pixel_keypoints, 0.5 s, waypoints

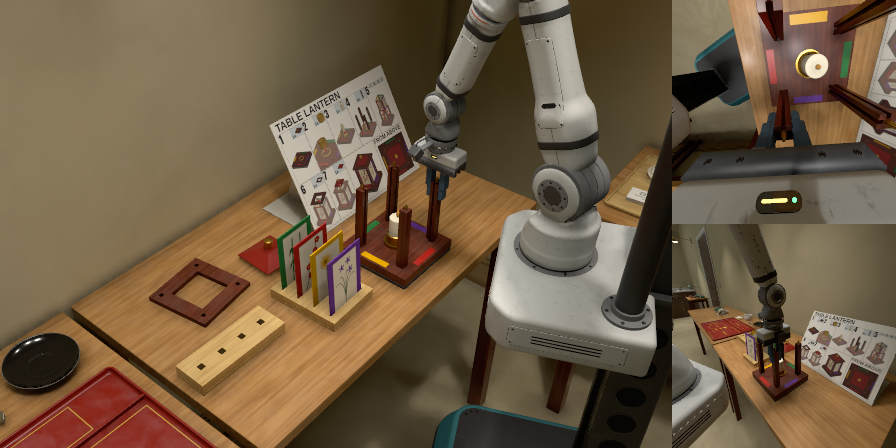R 228 -73 1765, 0 79 61, -77 -39 51, 20. Base. Camera 1193, 0 -79 -61

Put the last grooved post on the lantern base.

R603389503604460505593452502
